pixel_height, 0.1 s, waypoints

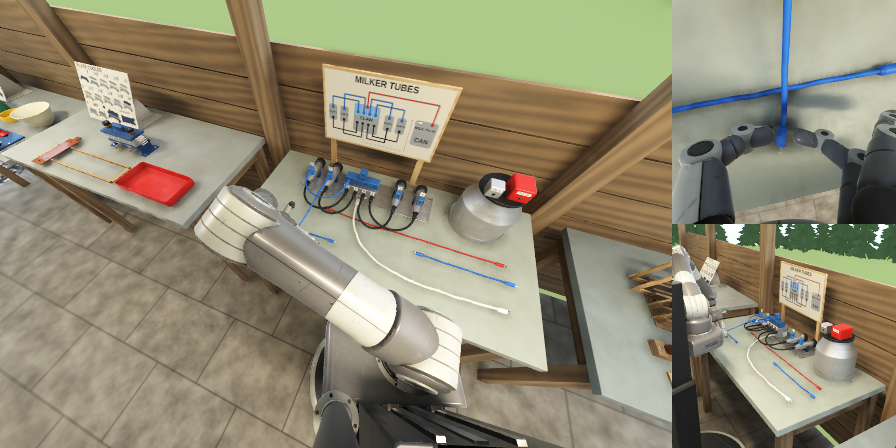R -194 842 499, 18 98 13, 82 -7 -57, 22, tips 0 -24 158, 30 123 159, 0 21 160, -30 124 157. Base. Head 2 56. Camera 863, 0 83 56, 100 0 0

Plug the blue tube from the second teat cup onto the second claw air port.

R291237010501500500492t500504500i500502498m500496500r500499501 B500500500 E501496
